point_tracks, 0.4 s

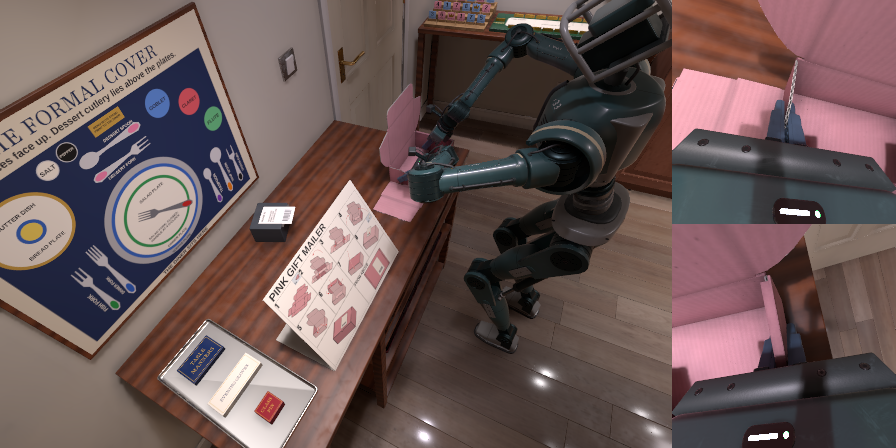R 362 -317 1477, -33 38 86, 51 -70 50, 9. L 242 -168 1351, -55 22 81, 49 -70 52, 2. Base. Camera 978, -11 -64 -76
0: (442.9, 125.9, 1.373)
1: (423.9, 146.3, 1.470)
2: (426.8, 141.9, 1.484)
10: (425.4, 165.8, 1.254)
11: (402.1, 175.2, 1.356)
12: (399.8, 179.0, 1.345)
base: (0.000, 0.000, 0.000)

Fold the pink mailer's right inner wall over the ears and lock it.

0: (443.7, 126.3, 1.373)
1: (424.5, 145.4, 1.471)
2: (426.4, 142.4, 1.481)
10: (428.9, 157.3, 1.217)
11: (405.9, 166.0, 1.325)
12: (401.3, 173.4, 1.303)
